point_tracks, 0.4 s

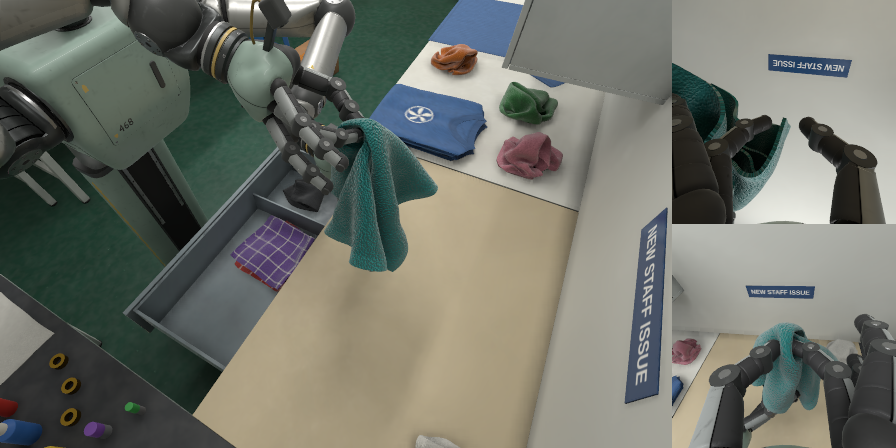R 18 -114 420, 87 47 12, -34 77 -54, 2, tips 0 -11 145, 23 77 145, 0 9 147, -23 77 145. L 87 -65 595, 75 55 -37, 66 -63 41, 28, tips 0 25 144, 23 -99 133, 0 -20 145, -23 -102 130. Base. Camera 1592, -4 -59 -81
0: (258.1, 72.2, 0.406)
1: (353.1, 119.7, 0.426)
2: (347.0, 131.5, 0.414)
3: (0.000, -0.011, 0.145)
4: (0.023, 0.077, 0.145)
5: (0.000, 0.009, 0.147)
6: (-0.023, 0.077, 0.145)
10: (333.2, 149.8, 0.639)
11: (395.9, 175.4, 0.605)
12: (378.6, 192.5, 0.586)
13: (0.000, 0.025, 0.144)
14: (0.023, -0.099, 0.133)
15: (0.000, -0.020, 0.145)
16: (-0.023, -0.102, 0.130)
base: (0.000, 0.000, 0.000)

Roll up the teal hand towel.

0: (257.9, 72.1, 0.406)
1: (352.6, 120.1, 0.425)
2: (347.2, 130.7, 0.415)
3: (0.000, 0.014, 0.131)
4: (0.023, 0.078, 0.145)
5: (0.000, -0.028, 0.122)
10: (335.2, 143.4, 0.624)
11: (395.7, 173.2, 0.586)
12: (386.2, 182.5, 0.575)
13: (0.000, 0.018, 0.143)
14: (0.023, -0.100, 0.131)
15: (0.000, -0.011, 0.143)
16: (-0.023, -0.100, 0.131)
